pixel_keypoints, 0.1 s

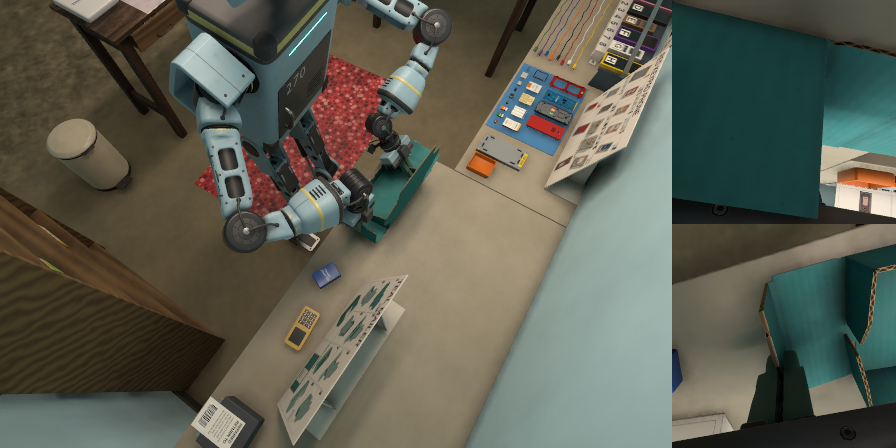R 70 7 1152, 9 51 85, 59 -72 36, 2. L 254 -173 1266, 58 65 48, 60 -75 29, 3. Base. Camera 1120, -3 -40 -92

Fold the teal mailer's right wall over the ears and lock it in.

R524461492522499491525494489 L554385506574422504571426507 B500500500
